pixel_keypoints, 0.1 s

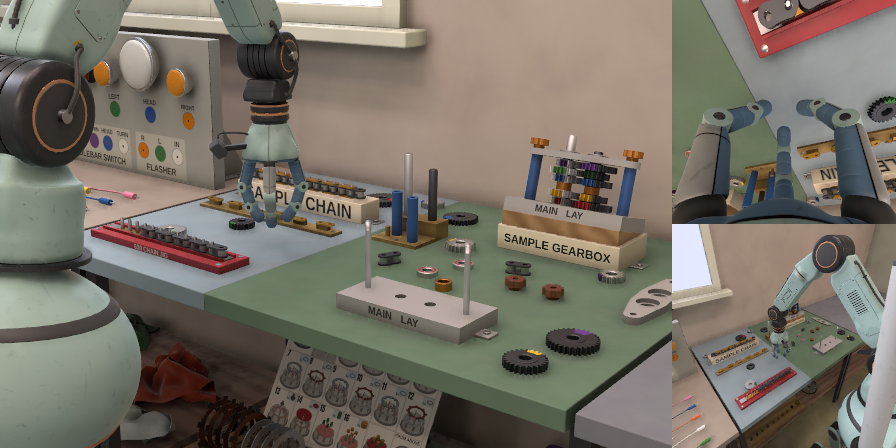R -101 -15 1547, 1 97 25, 0 -25 97, 33, tips 0 -25 146, 21 13 147, -21 12 147. Base. Camera 480, -1 -96 -28

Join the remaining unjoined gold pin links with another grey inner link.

R465379490469496492466484489t500500500i500500500m500500499
